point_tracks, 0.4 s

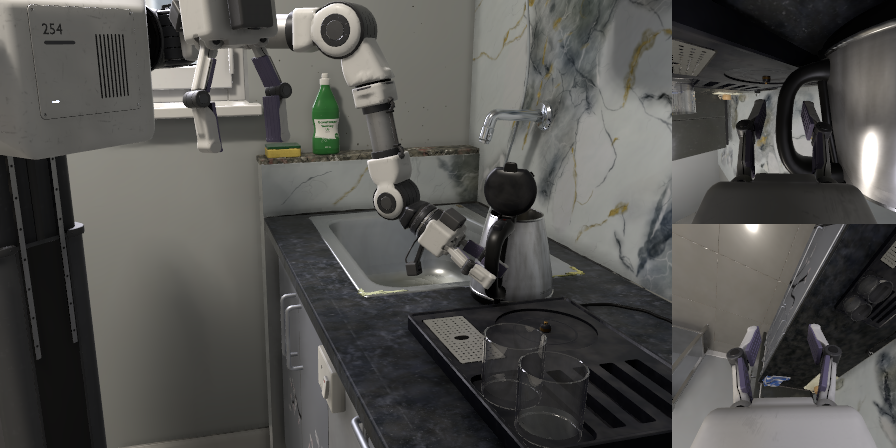R -85 -83 600, 10 97 21, 77 -21 60, 61. L 269 85 1112, 73 60 -33, 56 -25 79, 46. Camera 470, -1 -96 -27
0: (226.1, -1.2, 0.574)
1: (204.5, 139.6, 0.575)
2: (279.2, 128.6, 0.624)
10: (436.9, 229.9, 1.151)
11: (498.1, 266.4, 1.138)
12: (483.8, 278.3, 1.086)

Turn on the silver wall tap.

0: (224.6, -2.2, 0.574)
1: (203.2, 138.5, 0.575)
2: (277.9, 127.5, 0.624)
10: (428.4, 223.0, 1.158)
11: (489.1, 259.3, 1.144)
12: (474.2, 270.8, 1.092)
